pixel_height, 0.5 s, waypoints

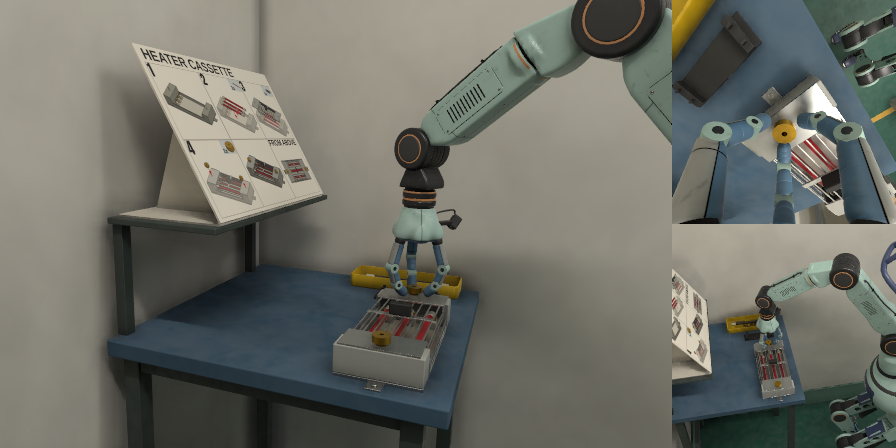R 153 277 888, 0 100 -1, 0 -1 -100, 35, tips 0 -26 147, 22 13 147, -22 13 147. Base. Camera 345, 1 18 98, 100 -3 0

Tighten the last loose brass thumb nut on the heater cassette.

R413285068501461500474t500506500i494497500m506497500 B500500500
